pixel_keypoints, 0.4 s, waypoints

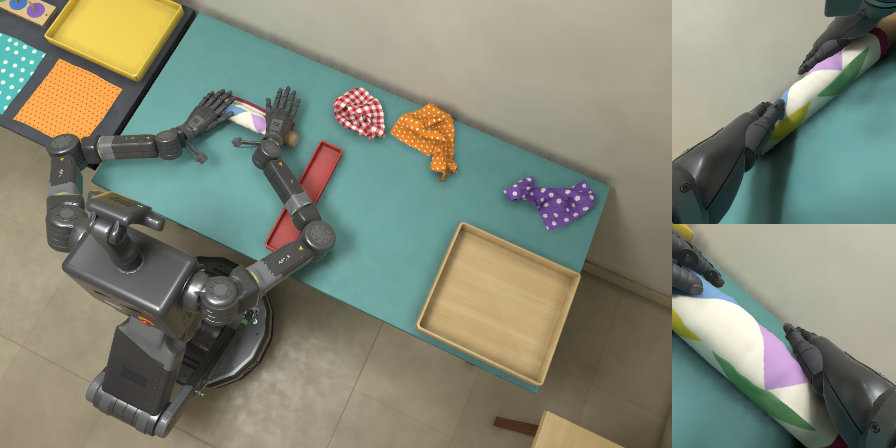R -184 -339 1796, 9 -16 98, 20 -97 -17, 30, tips 56 104 74, 27 144 97, 4 154 102, -17 145 98, -40 123 85. L -384 -332 1796, 25 -9 96, -53 82 22, 29, tips 56 -104 74, 27 -143 96, 4 -153 102, -17 -145 97, -40 -122 85. Base. Camera 1626, 1 -28 -96

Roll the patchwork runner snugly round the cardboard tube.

R436344497442353497445336498t499500500i500499500m500499501r500500500l500499501 L366344501379360502388338501t501501501i500500500m500500500r500500500l500502502
